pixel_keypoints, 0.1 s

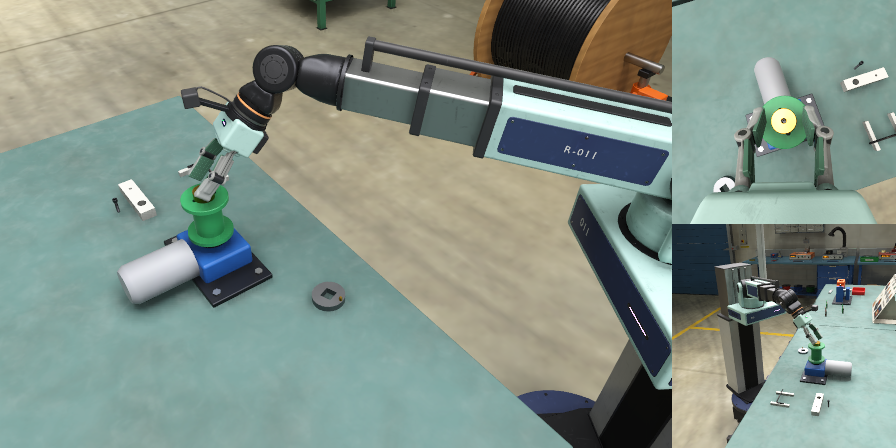R -221 -70 950, -60 73 33, -35 -61 71, 48. Base. Camera 755, 0 -75 -66

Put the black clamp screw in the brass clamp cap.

R381319498357429503345401496 B500500500
